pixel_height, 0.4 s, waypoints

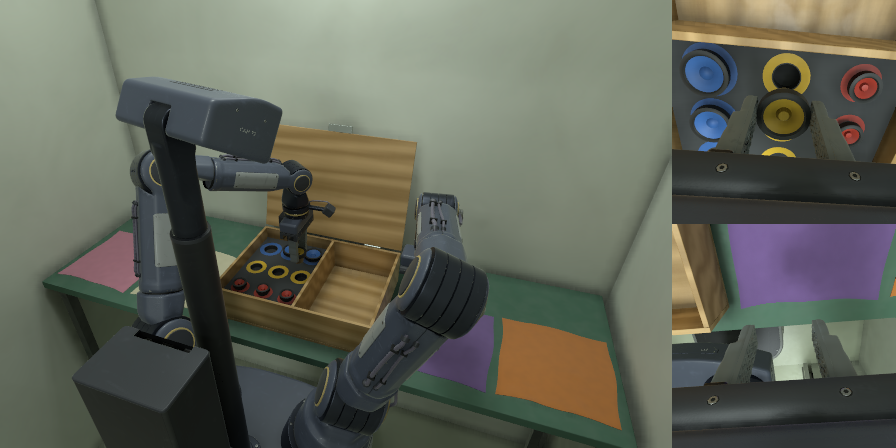R 192 653 720, 0 100 0, 94 0 -33, 48. L -100 697 953, 0 100 1, -33 1 -94, 45. Base. Camera 846, 0 54 84, 100 0 0

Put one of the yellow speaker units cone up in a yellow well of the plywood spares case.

R423298193 L300265103500500500494 B500500500
